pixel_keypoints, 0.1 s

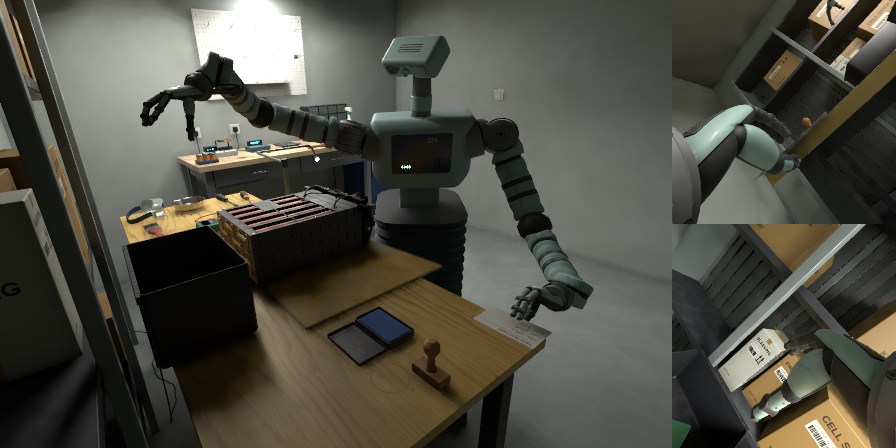R -356 -204 758, -18 98 -2, -52 -11 -85, 81, tips 13 -10 103, 18 90 104, 3 90 105. L 386 202 742, -69 66 -29, 44 71 55, 27, tips 13 -22 104, 18 -62 105, 3 -63 105. Camera 1269, -6 -94 -34

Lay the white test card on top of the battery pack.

R346277500t500500500i500500500m500500500 L709582500682649498679632502t499501500i500505500m500505500
